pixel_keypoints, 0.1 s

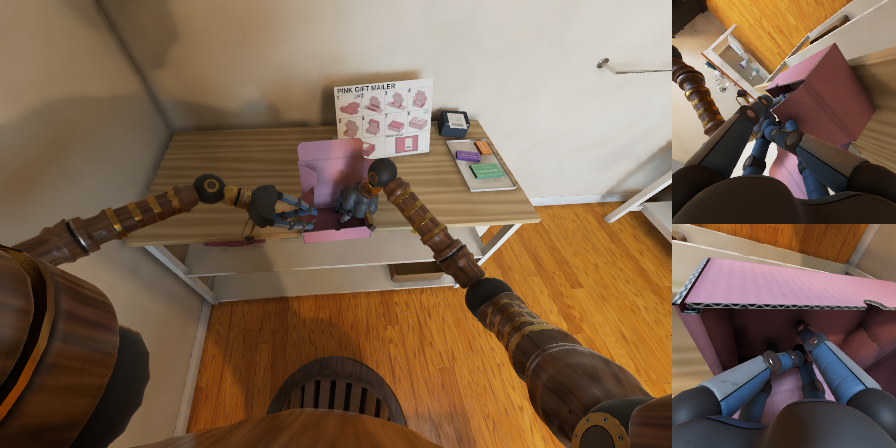R 38 -34 974, -32 38 87, -81 -58 -5, 0, tips 0 27 160, 29 5 189, -1 36 190, -28 3 189. L -102 -22 838, 83 25 49, -54 56 63, 0, tips 0 -26 162, 32 -5 190, -1 -35 190, -26 -10 187. Base. Head 8 55. Camera 1608, 0 -57 -82

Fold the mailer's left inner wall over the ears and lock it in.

R521466510510490509506485509t500501499i511497502m500498500r488494502 L433466525466485523469480524t500499499i500500500m500502499r485501503 B500500500 E501500
